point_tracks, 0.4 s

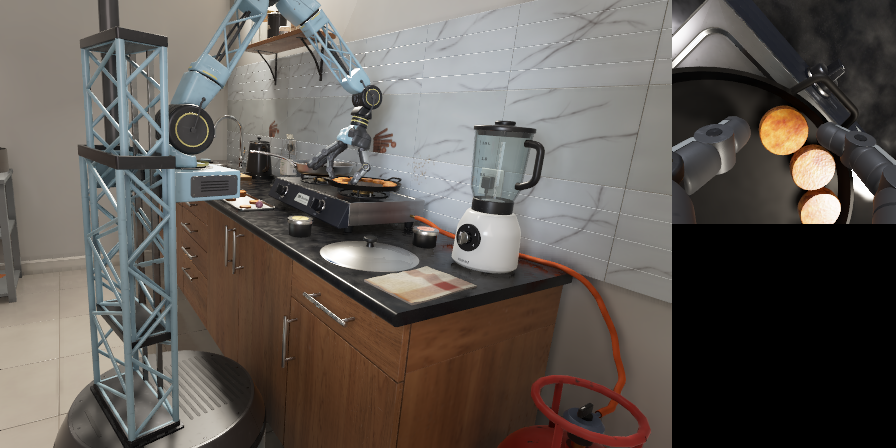R 27 -165 1450, -29 96 6, -93 -29 21, 54, tips 0 -40 176, 30 117 163, 0 37 178, -30 118 163. Base. Camera 1157, 7 -97 -23
0: (352.7, 141.8, 1.442)
1: (352.8, 178.2, 1.442)
2: (332.8, 172.5, 1.458)
3: (0.000, -0.040, 0.176)
4: (0.030, 0.117, 0.163)
5: (0.000, 0.037, 0.178)
6: (-0.030, 0.118, 0.163)
base: (0.000, 0.000, 0.000)

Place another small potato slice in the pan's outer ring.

0: (335.6, 129.7, 1.422)
1: (336.7, 166.9, 1.423)
2: (315.5, 161.2, 1.440)
3: (0.000, -0.042, 0.176)
4: (0.030, 0.123, 0.158)
5: (0.000, 0.039, 0.178)
6: (-0.030, 0.124, 0.158)
